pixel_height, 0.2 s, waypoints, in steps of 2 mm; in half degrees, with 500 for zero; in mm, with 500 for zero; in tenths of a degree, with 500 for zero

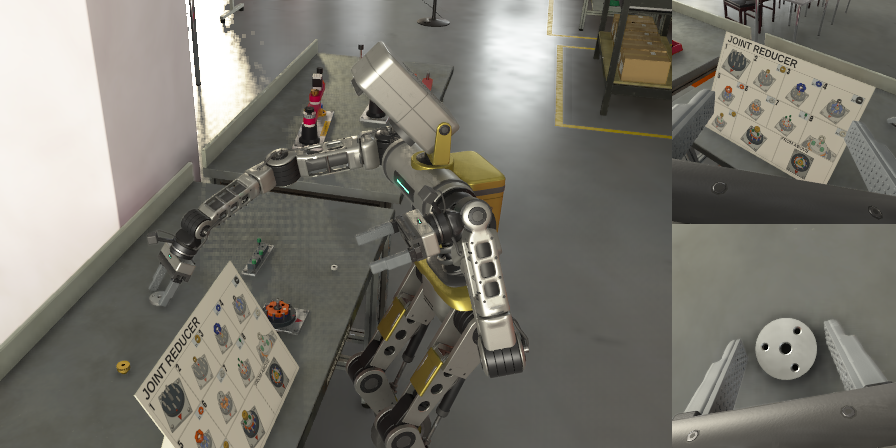R -436 1112 1545, -48 83 -28, -52 -1 86, 66. L 74 741 1171, -93 29 -21, -18 10 98, 110. Base. Camera 1951, 1 50 86, 100 -2 0

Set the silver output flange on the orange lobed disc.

R158293420500499500477 L369251605 B500500499
